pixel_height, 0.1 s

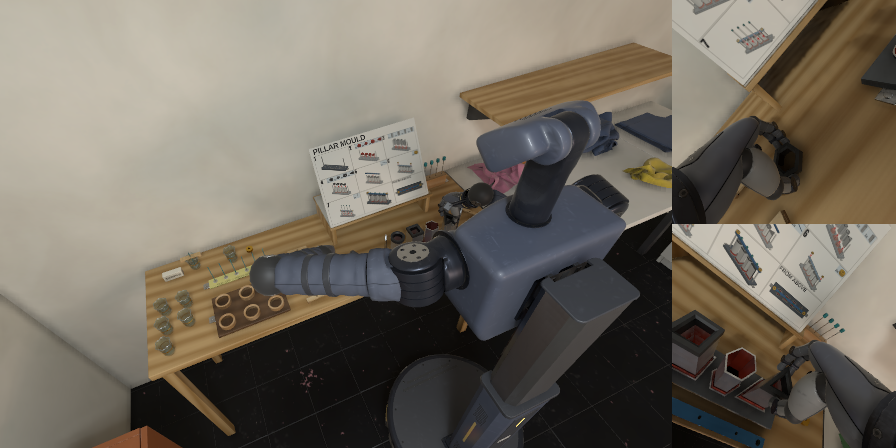R 333 973 927, 1 100 1, -35 -1 94, 40, tips 15 19 124, 25 74 125, 5 74 125, -10 43 56, -22 42 51. L -104 1078 808, 0 100 0, 3 0 -100, 46, tips 15 -17 124, 24 -78 125, 7 -78 125, -10 -40 66, -21 -39 59. Base. Camera 1097, -6 72 69, 100 8 0

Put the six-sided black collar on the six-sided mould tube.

R448215132500499500514t500493500i499508500m501509500r500497503l500499502 L330266018500500500495t501492498i500503499m500502500r500500499l500500499 B500500500
